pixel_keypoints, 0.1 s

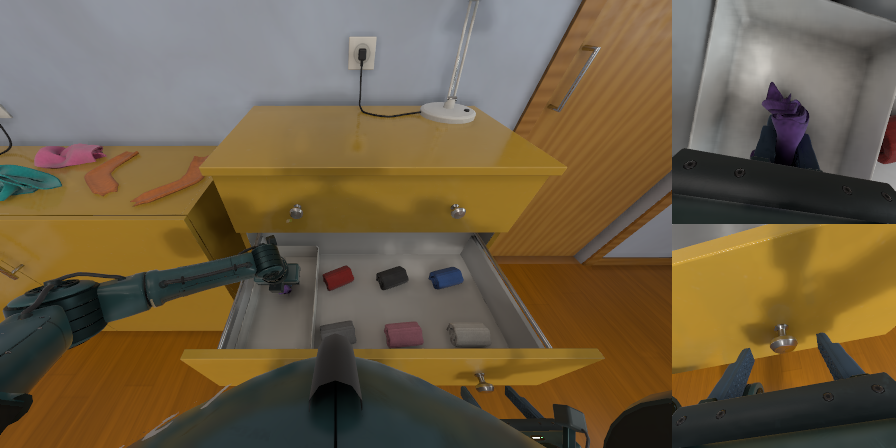R 304 340 445, 0 -6 100, 100 -2 0, 79. L -154 177 679, -1 46 89, 100 -1 1, 16. Base. Head 0 43. Camera 627, 0 -73 -68

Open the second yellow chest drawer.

L440573506454588505445588505 B500500500 E500500
